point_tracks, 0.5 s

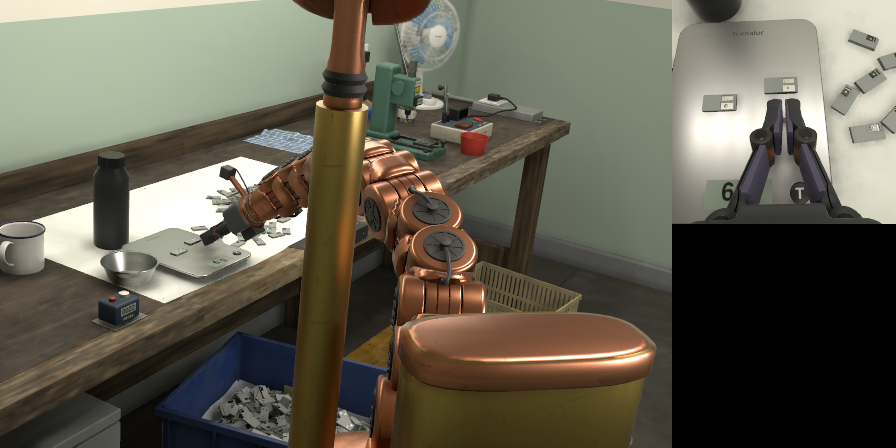R -259 26 1900, -71 40 58, 52 -25 82, 2. Camera 1488, 9 -94 -34
0: (247.4, 212.1, 1.831)
1: (205.3, 237.3, 1.891)
2: (212.2, 234.4, 1.909)

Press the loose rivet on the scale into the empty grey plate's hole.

0: (252.1, 219.1, 1.834)
1: (206.7, 235.5, 1.895)
2: (213.0, 232.9, 1.911)
